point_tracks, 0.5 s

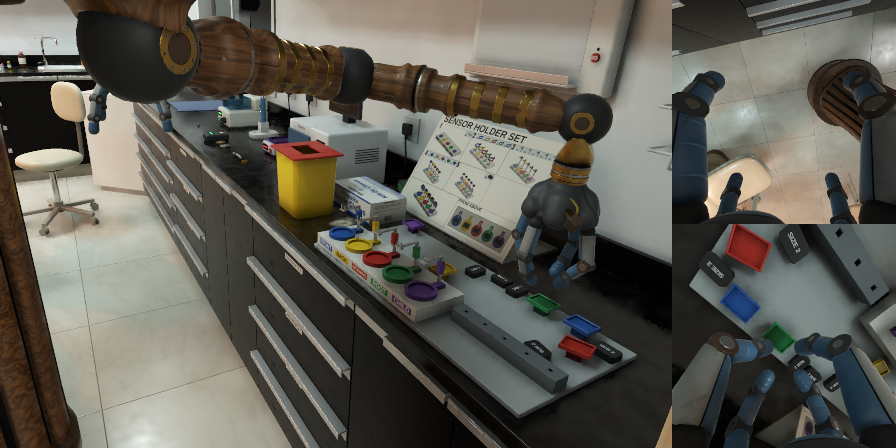R 385 89 898, -5 91 41, -50 -38 78, 46, tips 0 -33 179, 33 0 179, 0 33 179, -33 0 179. L -493 -253 1178, -4 92 39, 89 20 -40, 195, tips 0 110 179, 110 0 179, 0 -110 179, -110 0 179. Base. Camera 506, 4 -92 -39
0: (558.7, 211.2, 0.849)
1: (558.4, 279.4, 0.872)
2: (528.5, 263.1, 0.924)
3: (0.000, -0.033, 0.179)
4: (0.033, 0.000, 0.179)
5: (0.000, 0.033, 0.179)
6: (-0.033, 0.000, 0.179)
10: (125.6, 66.9, 1.131)
11: (165.6, 124.0, 1.135)
12: (100.9, 113.6, 1.221)
13: (0.000, 0.110, 0.179)
14: (0.110, 0.000, 0.179)
15: (0.000, -0.110, 0.179)
16: (-0.110, 0.000, 0.179)
base: (0.000, 0.000, 0.000)

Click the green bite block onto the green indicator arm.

0: (563.6, 212.7, 0.846)
1: (563.4, 281.2, 0.868)
2: (533.2, 264.7, 0.920)
3: (0.000, -0.034, 0.179)
10: (125.4, 66.9, 1.131)
11: (165.4, 124.0, 1.135)
12: (100.8, 113.6, 1.221)
